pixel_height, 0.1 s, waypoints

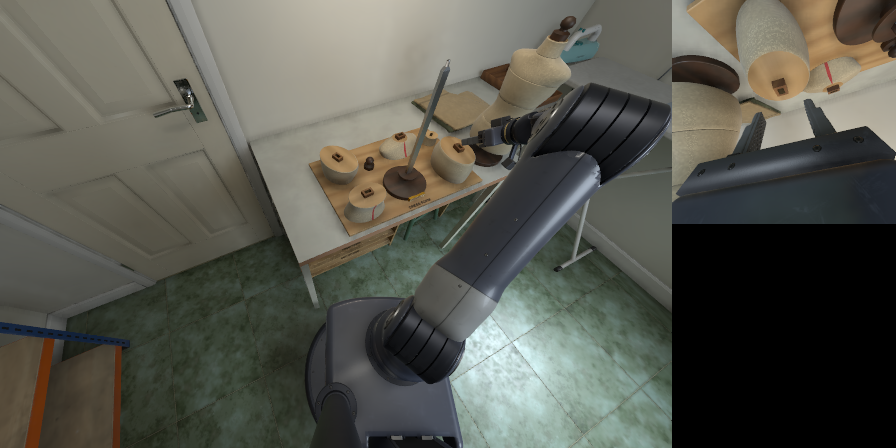R 444 490 626, -23 71 67, -95 0 -32, 58. Base. Camera 664, 0 85 53, 100 0 0

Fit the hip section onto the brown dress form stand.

R464143140499500500500
